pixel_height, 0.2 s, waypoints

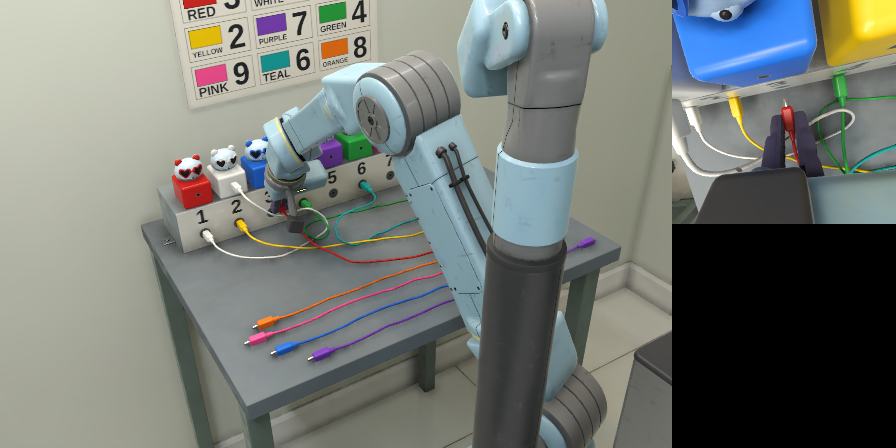R -137 601 1051, -24 86 44, 88 1 47, 11. Base. Camera 666, -3 52 85, 100 5 0

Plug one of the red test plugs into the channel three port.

R277206064500500500489 B500500500
